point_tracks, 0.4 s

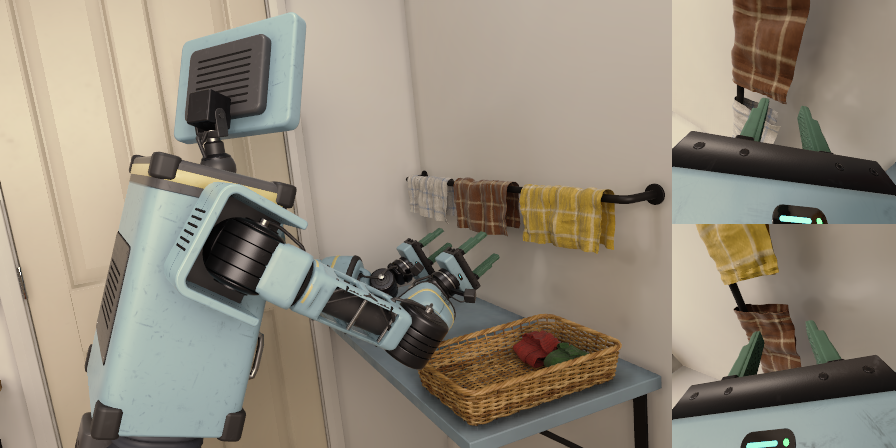R 363 56 1296, 78 -60 20, 53 79 30, 57. L 292 42 1474, 79 -58 21, 51 81 30, 40. Base. Camera 1352, -13 -98 -17
0: (449.5, 277.3, 1.271)
1: (478.8, 233.8, 1.284)
2: (493.2, 258.7, 1.307)
10: (408.2, 264.6, 1.450)
11: (446.5, 247.2, 1.483)
12: (436.6, 229.7, 1.465)
base: (0.000, 0.000, 0.000)

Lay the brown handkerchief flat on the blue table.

0: (454.2, 272.6, 1.275)
1: (483.0, 228.9, 1.287)
2: (497.5, 253.6, 1.310)
10: (413.0, 261.3, 1.455)
11: (451.8, 244.5, 1.490)
12: (439.0, 223.6, 1.467)
